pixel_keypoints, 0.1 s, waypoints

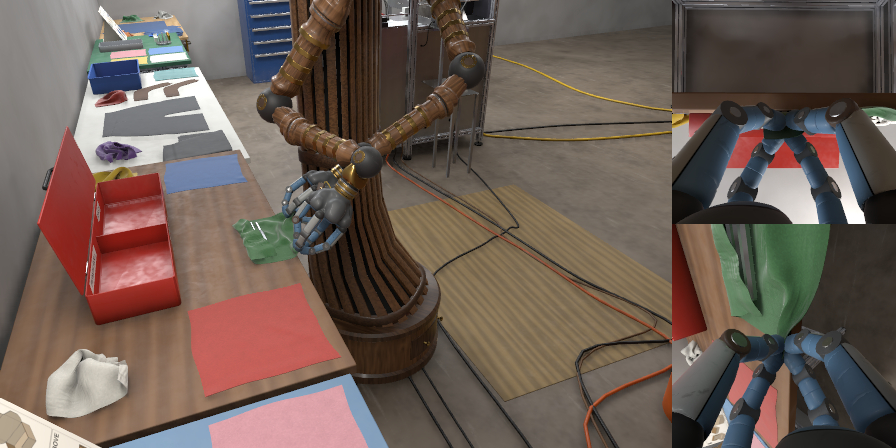R -92 60 1327, -61 77 19, 75 63 -19, 2, tips 0 -11 177, 11 1 177, 0 11 176, -10 -1 175. L -141 -27 1487, -79 62 1, 61 78 -16, 7, tips 0 15 174, 12 2 172, -1 -12 172, -12 0 172. Base. Camera 1599, -3 -86 -51

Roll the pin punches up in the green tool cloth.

R492481501463530500467535501t500509495i485499491m500488493r511501493 L484448501455488501450482500t500496498i493498497m501507497r507500497 B500500500
